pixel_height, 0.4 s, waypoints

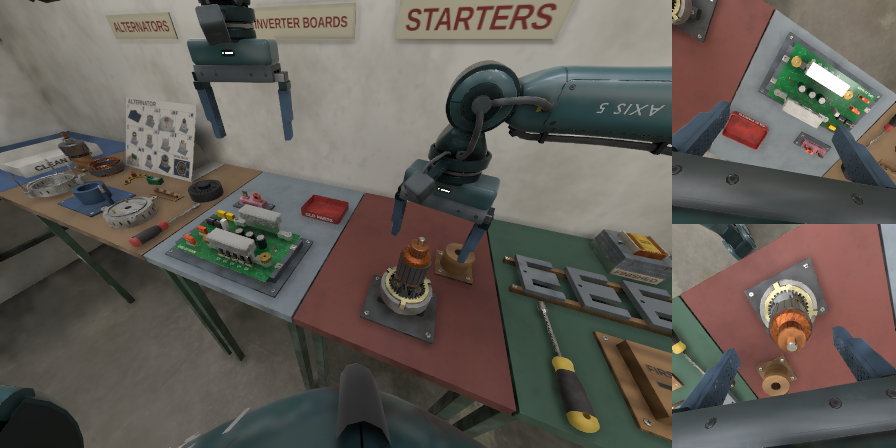R 153 256 270, 0 100 0, -82 0 57, 100. L -141 120 396, 0 100 0, -100 0 8, 110. Base. Camera 463, 0 63 77, 100 0 0

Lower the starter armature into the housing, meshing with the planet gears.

R486217264500500500500 L252130343 B500500500
